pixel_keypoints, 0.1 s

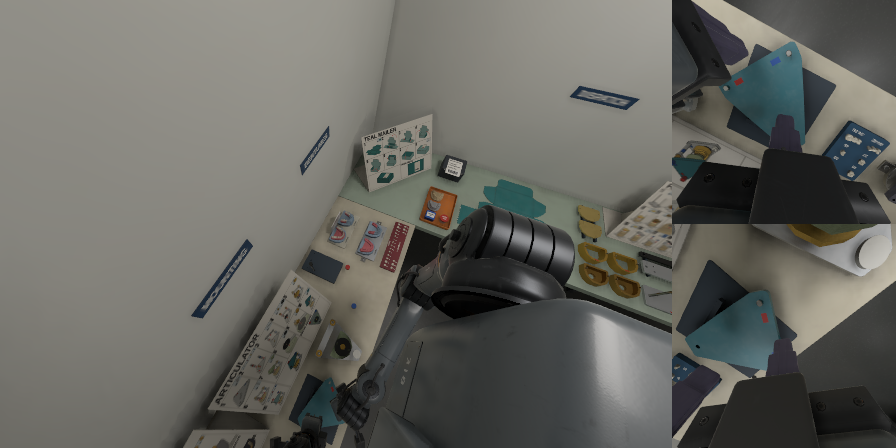R 26 587 759, -9 52 85, 87 -37 32, 0. L -59 635 714, 15 38 91, -15 92 -36, 0. Base. Camera 1018, 0 -48 -88

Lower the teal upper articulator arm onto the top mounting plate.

R511764513503760509510752513 L471822510477803506482787509 B500500500
